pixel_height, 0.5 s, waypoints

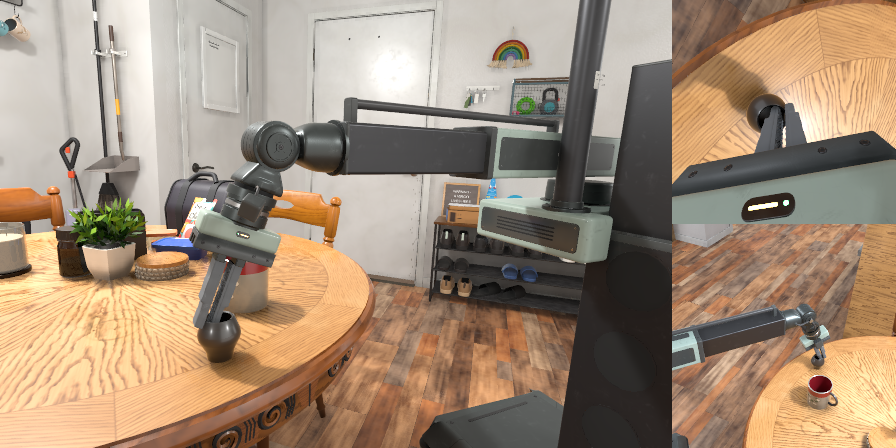R -173 239 519, -32 93 -16, -83 -36 -42, 7. Camera 300, 1 19 98, 100 -3 0

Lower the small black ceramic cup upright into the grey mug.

R203235179500500500493
